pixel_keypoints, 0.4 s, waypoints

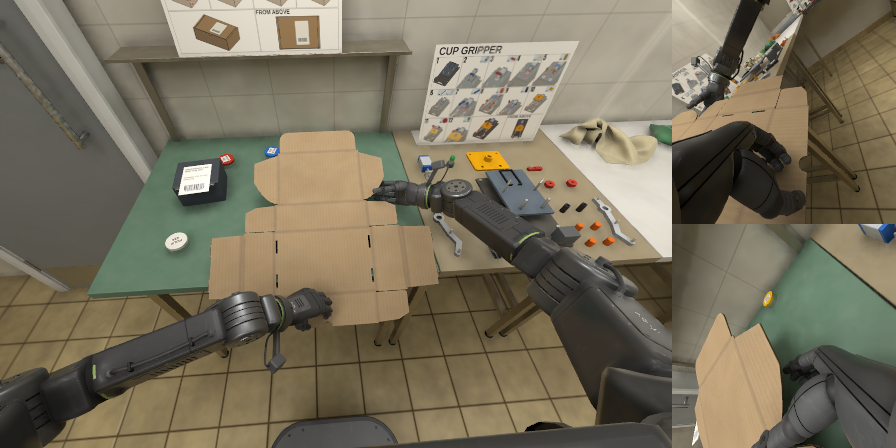R 100 -94 728, -100 1 -1, -2 -27 96, 79, tips 12 -7 104, 18 85 105, 4 85 105, -11 85 102, -24 85 87. L -44 210 608, 11 57 82, -82 52 -25, 31, tips 13 -18 105, 17 -61 105, 4 -61 105, -11 -62 102, -23 -64 92. Base. Camera 1437, 0 -63 -77

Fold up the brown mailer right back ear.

R573444504530448511526441498t501511501i500493501m500496500r500495500l500495502 L466598446465643450488619457t500502500i500498500m500498500r500497500l500498500 B500500500
